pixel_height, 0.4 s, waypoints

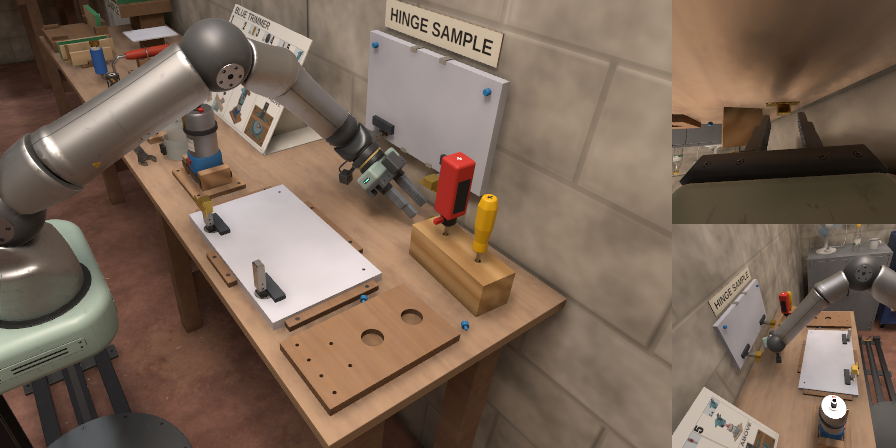R 171 583 878, 71 58 -39, 48 0 87, 38. Camera 624, 1 58 81, 100 -1 0

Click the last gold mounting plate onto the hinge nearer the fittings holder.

R433220019500504500500
